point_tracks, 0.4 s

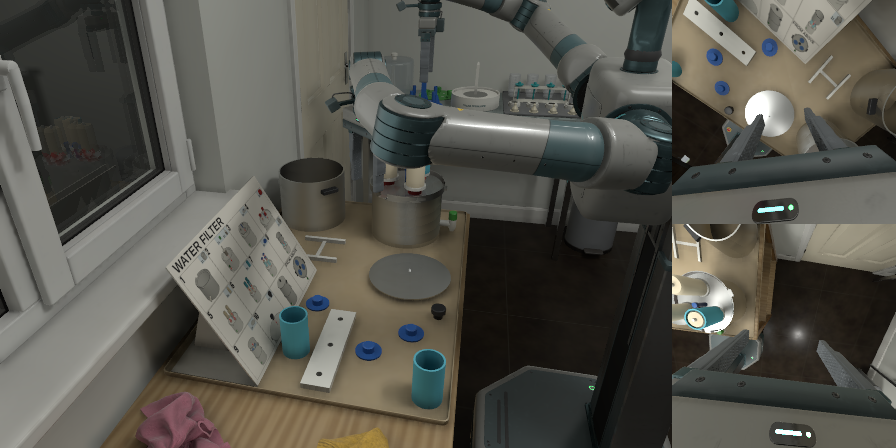R 279 -466 1636, 3 88 48, 25 -47 85, 128. L 74 -103 1250, 3 87 49, -55 -39 74, 75. Base. Camera 790, -3 -88 -48
0: (427.5, 31.1, 1.579)
1: (422.7, 77.7, 1.574)
2: (428.0, 66.7, 1.699)
10: (366.2, 130.7, 1.191)
11: (354.5, 172.9, 1.285)
12: (378.5, 186.3, 1.215)
base: (0.000, 0.000, 0.000)

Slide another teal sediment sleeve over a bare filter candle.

0: (427.5, 31.2, 1.579)
1: (422.7, 77.7, 1.574)
2: (428.0, 66.7, 1.699)
10: (340.0, 161.9, 1.122)
11: (329.5, 204.3, 1.215)
12: (353.5, 220.3, 1.145)
